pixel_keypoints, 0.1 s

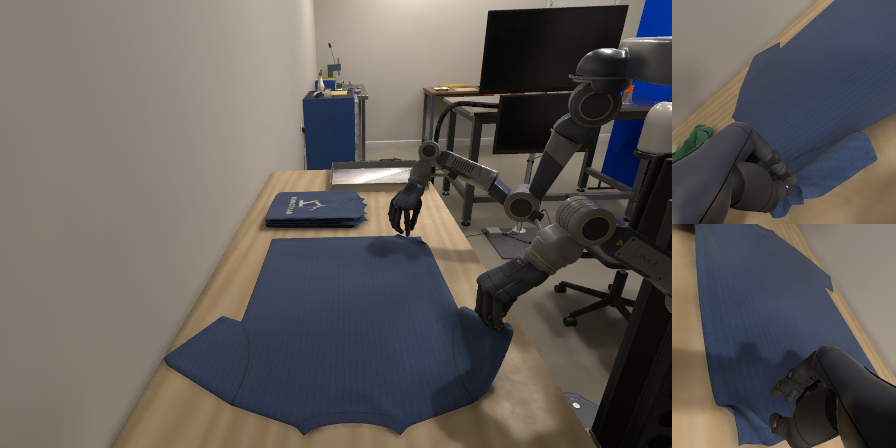R 223 15 1193, 4 91 42, -71 32 -62, 19, tips 13 29 124, 23 61 128, 2 64 127, -13 64 123, -30 65 111. L 299 178 737, 3 91 42, 100 -2 -3, 0, tips 12 -43 123, 21 -45 124, 1 -51 126, -12 -47 122, -27 -49 109. Base. Camera 570, -3 -91 -42

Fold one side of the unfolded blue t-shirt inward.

R574452499579501509564513490t501483500i499520498m501517498r501517499l501515498 L664557500662638500649638500t508470484i498516491m504510494r500499500l500500500 B500500500
